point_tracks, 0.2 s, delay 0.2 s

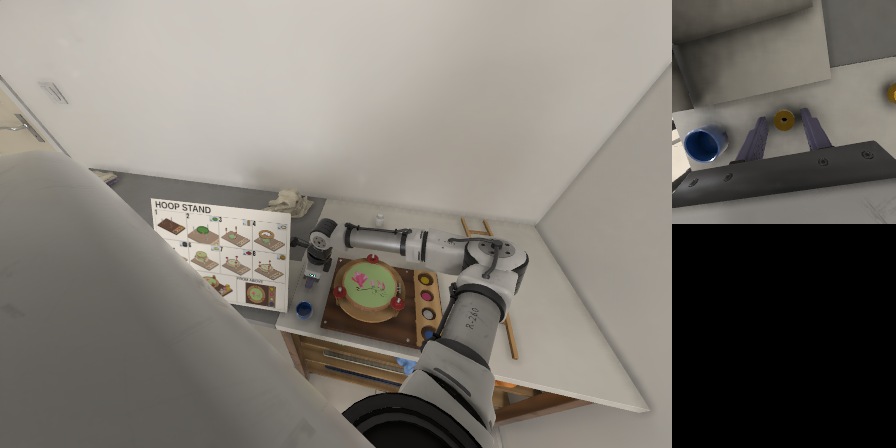R -83 177 741, -25 68 69, 15 -68 72, 46. Base. Camera 650, 0 -73 -68
0: (316.7, 255.7, 0.658)
1: (307.4, 285.4, 0.717)
2: (312.0, 268.4, 0.764)
base: (0.000, 0.000, 0.000)

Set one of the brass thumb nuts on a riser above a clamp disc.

0: (316.7, 255.7, 0.657)
1: (309.1, 279.3, 0.733)
2: (310.5, 274.0, 0.748)
